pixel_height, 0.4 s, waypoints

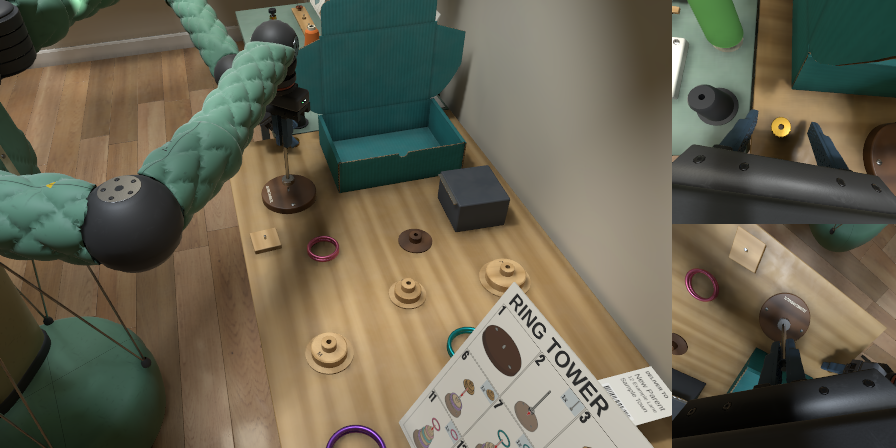R -125 661 980, -1 100 0, -87 -1 50, 7. L -129 781 1186, 58 81 4, 8 0 -100, 70. Base. Camera 816, -2 68 74, 100 2 0

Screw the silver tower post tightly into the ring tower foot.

R284141149500499499493 L291132035 B500500500
